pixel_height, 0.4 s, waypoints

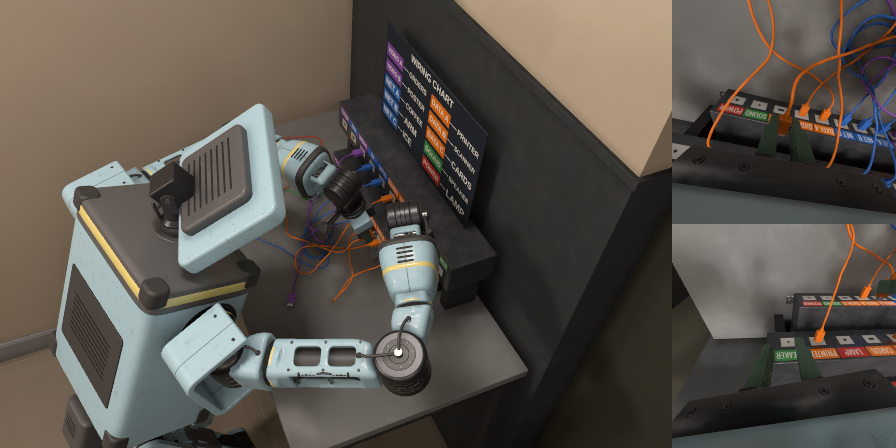R 208 1155 948, 27 94 22, -60 -1 80, 30. L 90 1244 1107, 31 94 12, -39 1 92, 16. Base. Camera 1388, 1 74 68, 100 -1 0

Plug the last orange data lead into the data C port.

R420261234 L370246092500501499484 B500500500
